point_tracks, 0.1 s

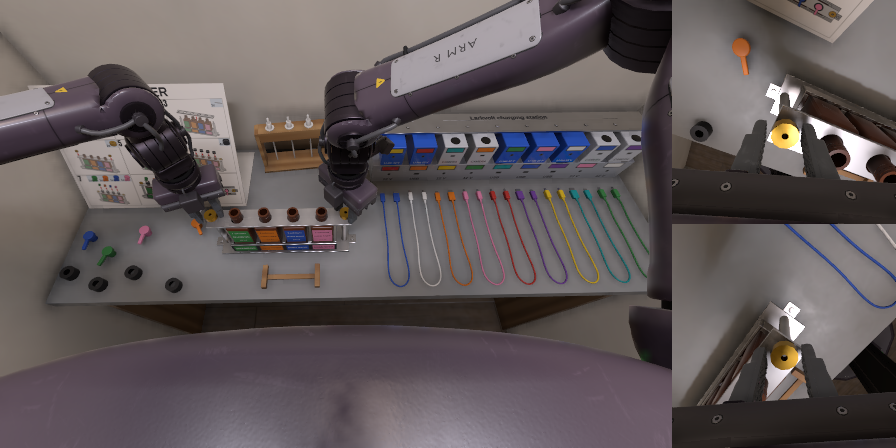R 20 -27 631, 0 48 88, 68 64 -35, 33. L -272 -21 630, 0 48 88, 94 -30 16, 33. Base. Camera 678, 0 -48 -88
0: (346.4, 175.7, 0.526)
1: (336.1, 202.6, 0.641)
2: (353.1, 218.2, 0.622)
10: (182.8, 178.9, 0.525)
11: (220.6, 209.6, 0.635)
12: (195.6, 216.8, 0.626)
base: (0.000, 0.000, 0.000)

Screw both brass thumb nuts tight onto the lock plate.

0: (346.3, 176.0, 0.526)
1: (340.9, 207.3, 0.636)
2: (348.1, 213.8, 0.628)
10: (182.9, 178.8, 0.525)
11: (213.0, 211.7, 0.632)
12: (203.5, 214.5, 0.629)
